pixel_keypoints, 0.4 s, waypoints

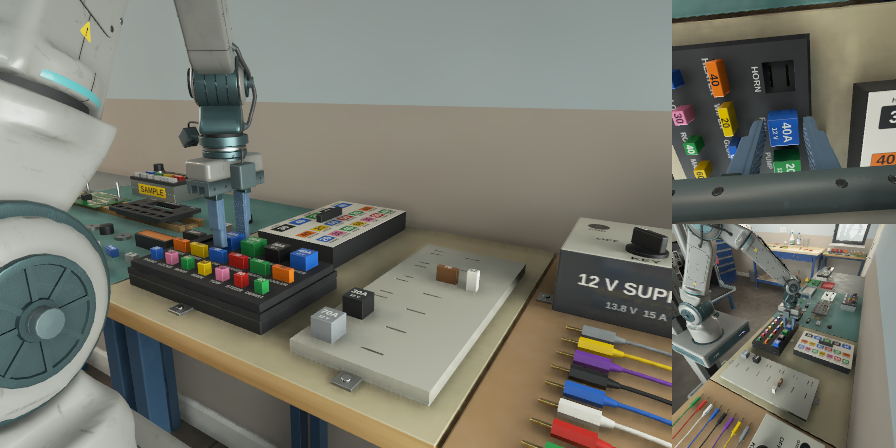R -160 16 705, 1 96 29, 56 -25 79, 37. Base. Camera 275, 0 -96 -29

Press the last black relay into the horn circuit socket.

R390366481 B500500500
